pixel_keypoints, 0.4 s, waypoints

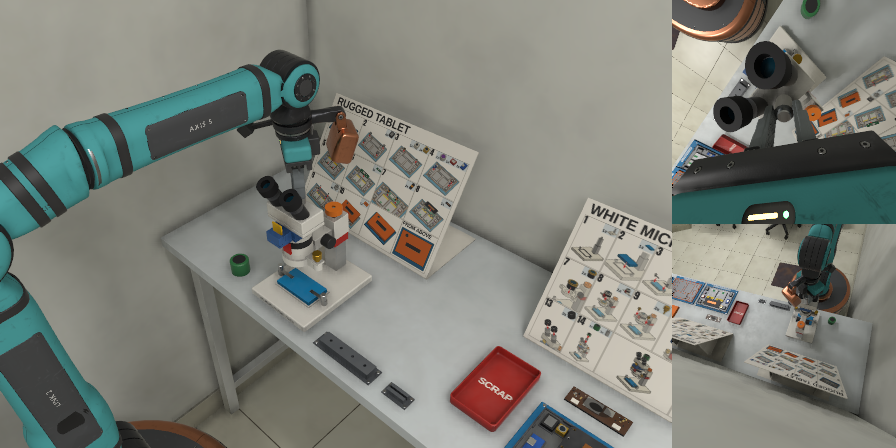R -72 -69 1145, 4 78 63, -19 -61 77, 24. Base. Camera 934, -3 -78 -62

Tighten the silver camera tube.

R457364501455452505468438496 B500500500
